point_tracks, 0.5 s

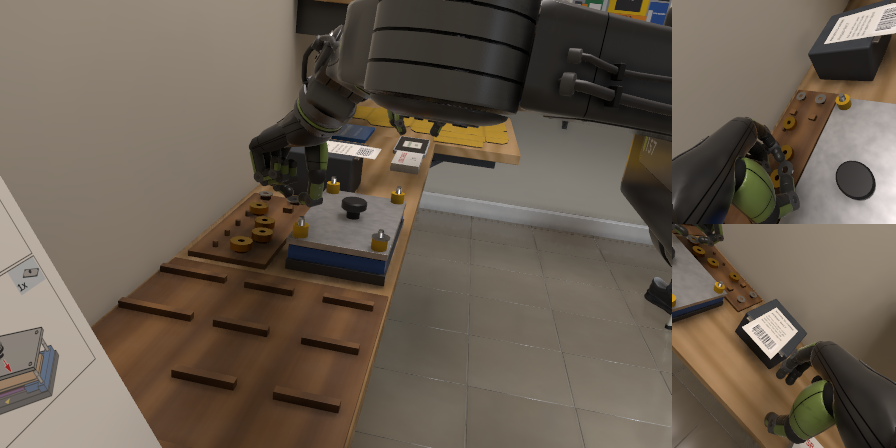R 143 -168 1082, -10 93 36, -99 -7 -9, 43, tips 15 18 125, 24 75 126, 6 76 125, -10 40 66, -22 39 60. L -55 -27 808, -6 92 40, 68 33 -66, 8, tips 18 -31 107, 18 -62 108, 6 -45 64, -10 -42 58, -22 -41 53. Base. Camera 327, 10 -93 -35
0: (427.7, 55.3, 1.039)
1: (434.9, 127.8, 1.084)
2: (399.5, 124.7, 1.079)
3: (0.015, 0.018, 0.125)
4: (0.024, 0.075, 0.126)
5: (0.006, 0.076, 0.125)
6: (-0.010, 0.040, 0.066)
7: (-0.022, 0.039, 0.060)
10: (296.1, 110.9, 0.761)
11: (299.7, 205.8, 0.799)
12: (286.0, 199.1, 0.817)
13: (0.018, -0.031, 0.107)
14: (0.018, -0.062, 0.108)
15: (0.006, -0.045, 0.064)
16: (-0.010, -0.042, 0.058)
17: (-0.022, -0.041, 0.053)
base: (0.000, 0.000, 0.000)

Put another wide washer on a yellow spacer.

0: (427.7, 55.5, 1.039)
1: (435.0, 127.9, 1.085)
2: (399.6, 124.9, 1.079)
4: (0.024, 0.076, 0.125)
7: (-0.021, 0.039, 0.060)
10: (305.0, 113.7, 0.696)
11: (305.2, 216.4, 0.735)
12: (294.4, 211.1, 0.748)
13: (0.018, -0.033, 0.105)
14: (0.018, -0.058, 0.106)
17: (-0.021, -0.040, 0.053)
